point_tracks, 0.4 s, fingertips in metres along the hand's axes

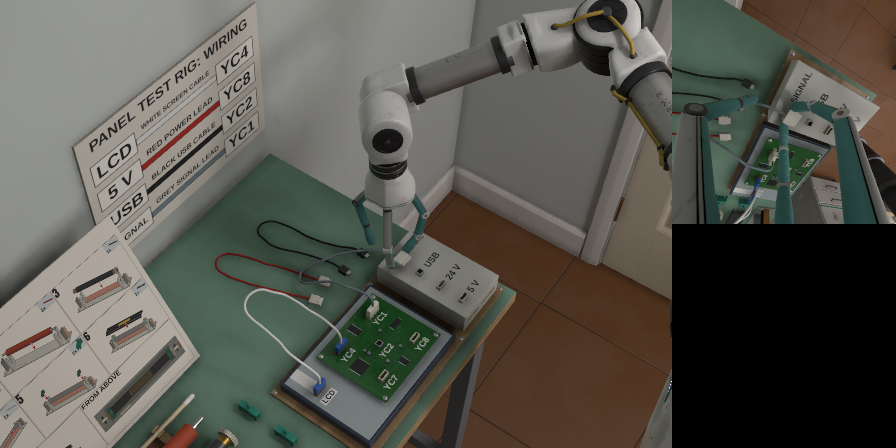R 102 50 1723, 9 68 72, 76 42 -50, 47, tips 0 -51 199, 18 7 201, -17 10 202. Base. Camera 1437, 0 -63 -78
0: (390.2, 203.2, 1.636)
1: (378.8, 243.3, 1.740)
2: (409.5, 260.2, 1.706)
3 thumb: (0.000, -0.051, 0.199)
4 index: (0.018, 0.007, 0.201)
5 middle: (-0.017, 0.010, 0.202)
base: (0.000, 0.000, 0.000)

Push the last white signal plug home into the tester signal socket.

0: (390.0, 201.5, 1.634)
1: (381.8, 243.5, 1.734)
2: (405.8, 256.7, 1.707)
3 thumb: (0.000, -0.052, 0.200)
4 index: (0.010, 0.007, 0.200)
5 middle: (-0.010, 0.008, 0.200)
